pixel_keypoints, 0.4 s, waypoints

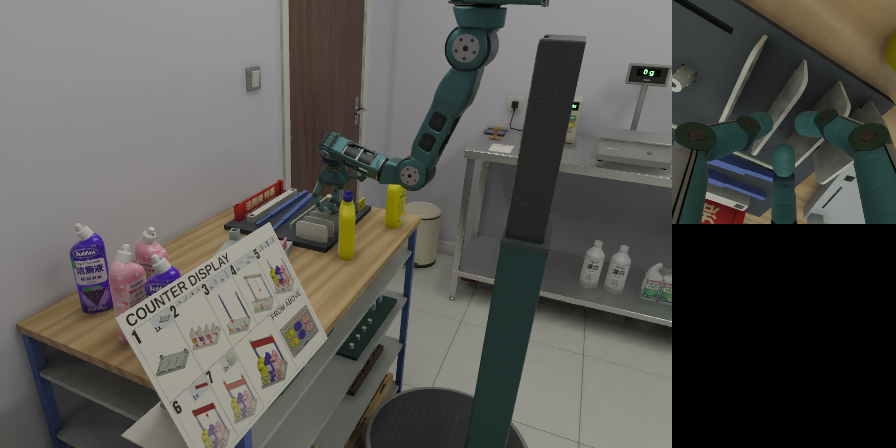R -25 -52 1627, -18 87 46, -41 36 -84, 21, tips 0 -19 153, 16 10 153, -16 9 153. Base. Camera 718, 2 -91 -41

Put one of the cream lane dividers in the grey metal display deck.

R498438508493485506489490511t500500499i500500499m500500500 B500500500
